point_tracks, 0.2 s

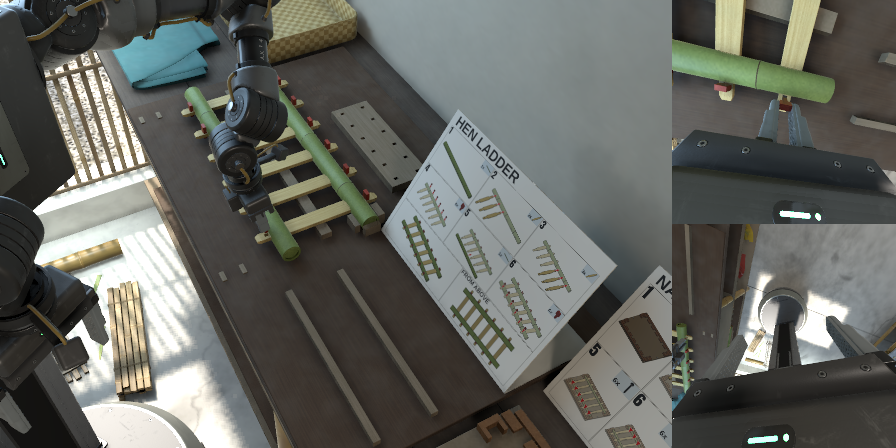R -298 163 755, 0 67 74, -48 65 -59, 110. L -147 -4 1375, 15 61 78, 46 66 -60, 15. Base. Camera 1092, 0 -67 -74
0: (22.5, 309.5, 0.666)
1: (99.4, 329.9, 0.793)
2: (13.5, 423.7, 0.716)
10: (244.8, 181.2, 1.282)
11: (263.6, 226.8, 1.365)
12: (256.7, 215.2, 1.386)
base: (0.000, 0.000, 0.000)

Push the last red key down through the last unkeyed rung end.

0: (22.5, 310.0, 0.666)
1: (99.5, 330.3, 0.793)
2: (13.5, 424.2, 0.716)
10: (244.8, 181.7, 1.282)
11: (262.3, 224.7, 1.370)
12: (258.2, 218.0, 1.382)
